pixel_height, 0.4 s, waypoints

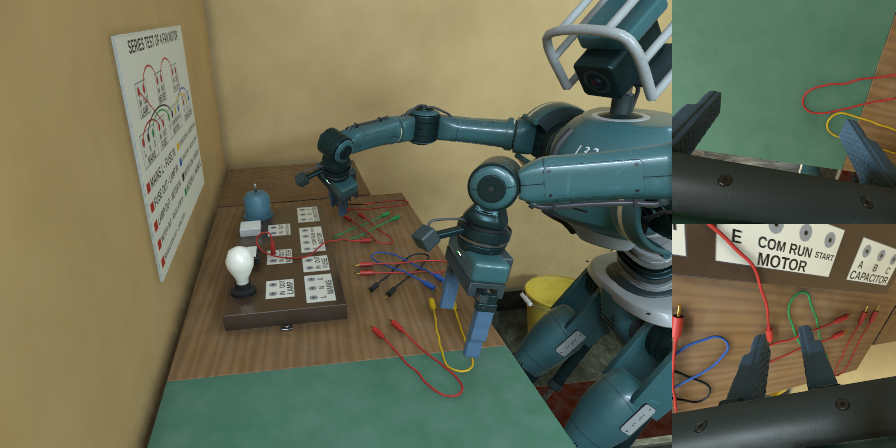R -16 459 1220, -1 87 49, -52 -42 74, 28. L 154 421 631, -19 98 -1, -7 -1 100, 110. Base. Camera 595, -2 38 92, 100 5 0

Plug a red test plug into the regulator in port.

R350209119502485467500 L458322174 B500500500
